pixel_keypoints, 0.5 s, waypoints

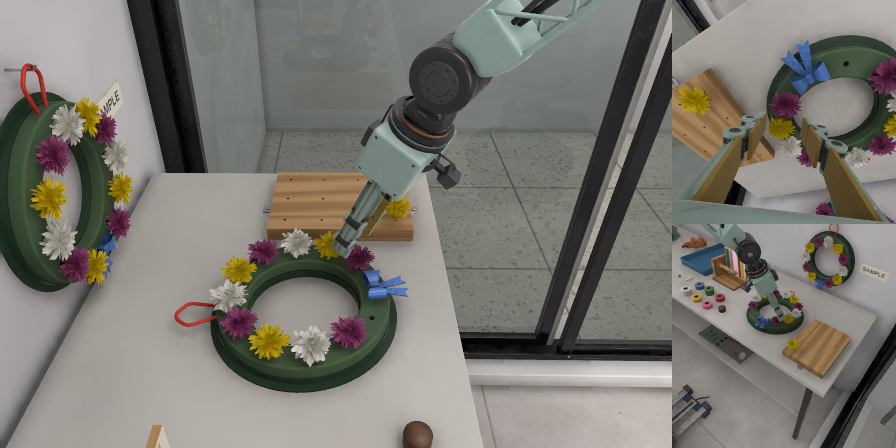R 34 13 919, -33 60 73, -56 50 -66, 60. Base. Camera 655, -1 -80 -61

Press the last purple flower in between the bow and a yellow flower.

R546443500525503485513519516
